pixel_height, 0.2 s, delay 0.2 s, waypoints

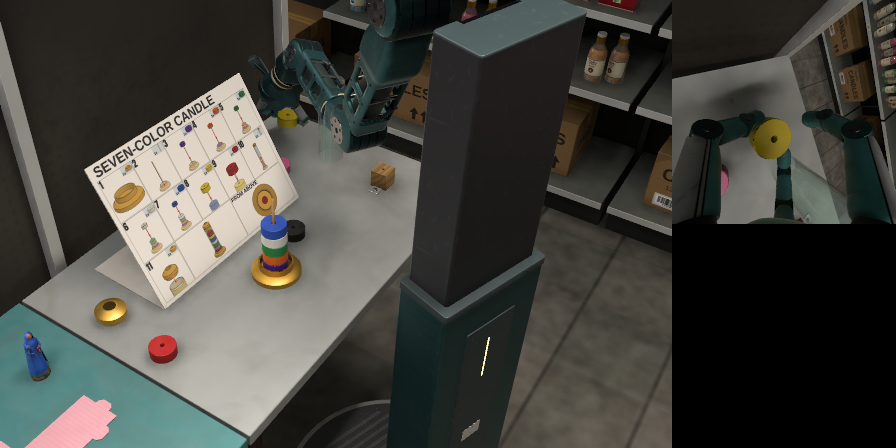R -96 1020 1631, 12 82 56, 97 -23 12, 53, tips 0 -35 152, 28 16 152, -32 18 153. Base. Camera 1114, 1 64 77, 100 -1 0

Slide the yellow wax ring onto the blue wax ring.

R288105102500500500477t500508498i494496498m511494496 B501500500
